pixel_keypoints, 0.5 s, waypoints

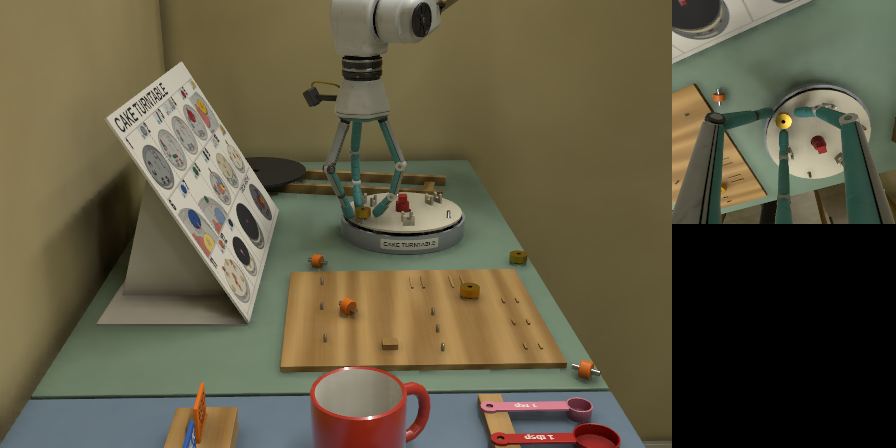R 41 -25 1221, 1 94 34, 78 -22 59, 35, tips 0 -24 200, 21 12 199, -21 12 199. Base. Camera 459, -1 -94 -35

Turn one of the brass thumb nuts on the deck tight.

R525363500515479503535471496t500507500i492495501m508496501 B500500500
